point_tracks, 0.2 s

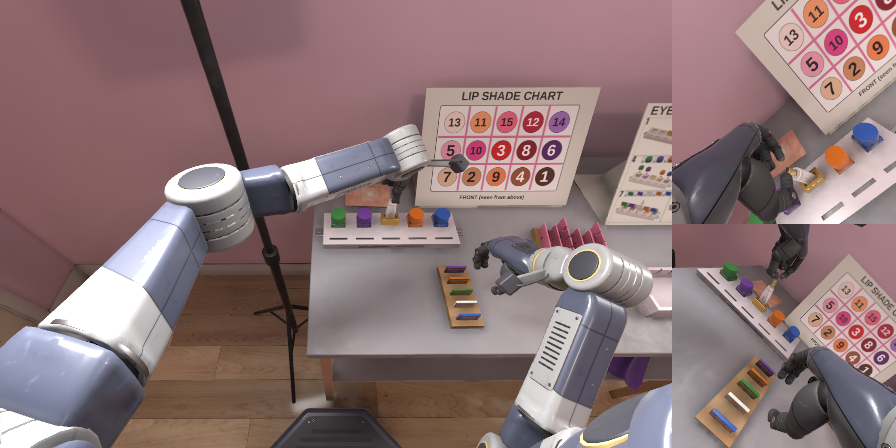R 310 106 629, 0 61 79, -19 -78 60, 43, tips 14 18 124, 23 76 125, 7 76 126, -10 40 66, -21 39 60. L 137 -72 729, 0 63 78, -10 78 -62, 8, tips 18 -30 106, 18 -63 108, 7 -43 74, -10 -40 66, -21 -39 60. Base. Head 0 53. Camera 662, 0 -60 -80
0: (515.1, 242.1, 0.534)
1: (495.7, 289.4, 0.610)
2: (480.7, 262.1, 0.648)
3: (0.014, 0.018, 0.124)
4: (0.023, 0.076, 0.125)
5: (0.007, 0.076, 0.126)
6: (-0.010, 0.040, 0.066)
7: (-0.021, 0.039, 0.060)
10: (401.9, 150.9, 0.636)
11: (393.5, 196.4, 0.721)
12: (393.4, 187.9, 0.738)
13: (0.018, -0.030, 0.106)
14: (0.018, -0.063, 0.108)
15: (0.007, -0.043, 0.074)
16: (-0.010, -0.040, 0.066)
17: (-0.021, -0.039, 0.060)
base: (0.000, 0.000, 0.000)
head: (0.002, 0.920)

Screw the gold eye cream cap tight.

0: (514.9, 242.1, 0.534)
1: (495.6, 289.4, 0.610)
2: (480.5, 262.0, 0.648)
10: (401.8, 150.7, 0.636)
11: (393.5, 196.3, 0.721)
12: (393.4, 187.7, 0.738)
13: (0.018, -0.030, 0.107)
16: (-0.010, -0.040, 0.065)
17: (-0.021, -0.039, 0.059)
